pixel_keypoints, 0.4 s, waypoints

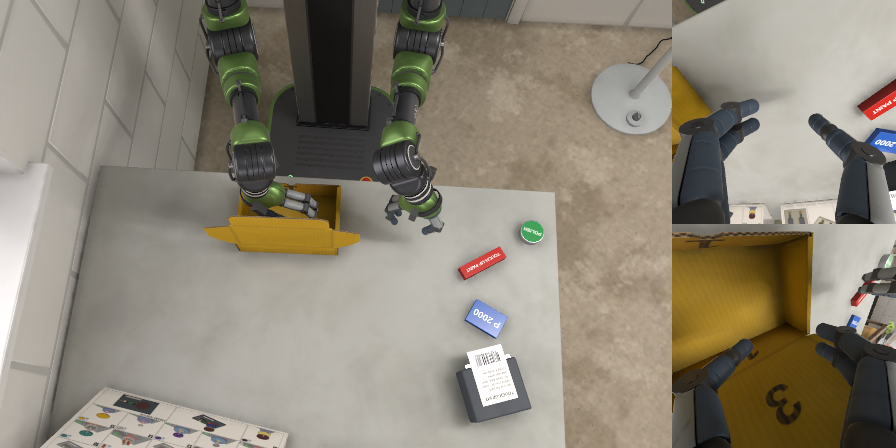R -86 -17 1387, 56 41 72, 81 -13 -57, 69, tips 0 -44 144, 12 42 145, -12 42 145. L 168 -3 1402, -5 38 92, 89 43 -13, 54, tips 0 36 146, 12 -35 147, -12 -35 146. Base. Camera 1435, -1 -31 -95

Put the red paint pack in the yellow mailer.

R425452500446491499475483501t500500500i500500500m500500500 L628515500634549501614516507t500497500i500504500m500503500 B500500500
